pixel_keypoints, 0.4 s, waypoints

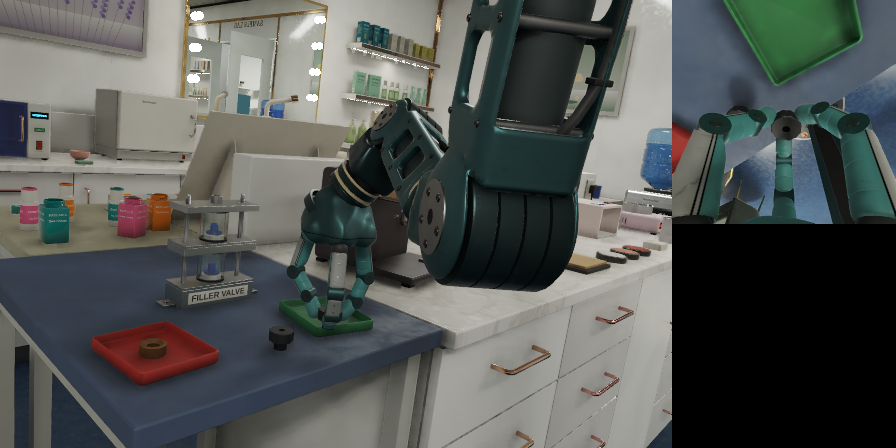R -10 111 685, -11 98 18, 90 18 -40, 24, tips 0 -18 151, 19 11 151, -19 11 151. Camera 1160, 11 -98 -18

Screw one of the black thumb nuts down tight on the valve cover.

R433361545416494535436500550t500524487i470483480m531482479
